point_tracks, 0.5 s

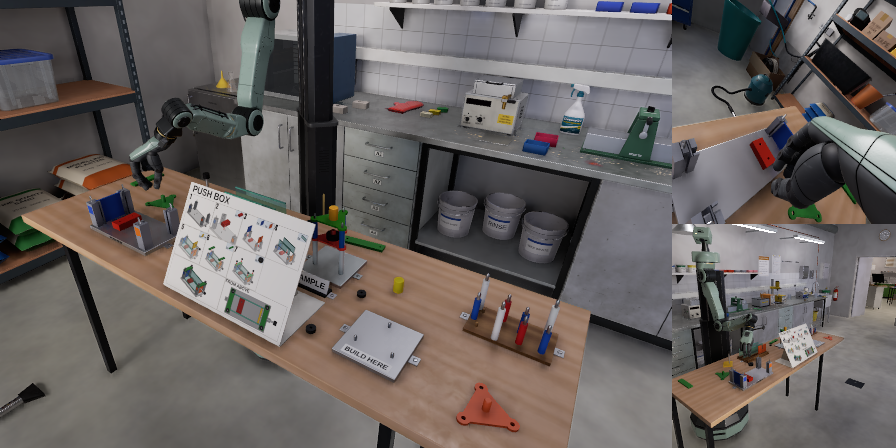R -596 -130 1363, -1 85 52, -99 -6 9, 10, tips 20 41 149, 31 71 150, 8 71 150, -13 49 79. Base. Camera 734, 2 -87 -49
0: (142.1, 147.7, 1.301)
1: (155.2, 183.0, 1.362)
2: (146.2, 182.5, 1.365)
3: (0.020, 0.041, 0.149)
4: (0.031, 0.071, 0.150)
5: (0.008, 0.071, 0.150)
6: (-0.013, 0.049, 0.079)
base: (0.000, 0.000, 0.000)

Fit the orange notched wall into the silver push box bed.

0: (178.7, 148.0, 1.282)
1: (192.0, 182.6, 1.350)
2: (182.1, 183.8, 1.344)
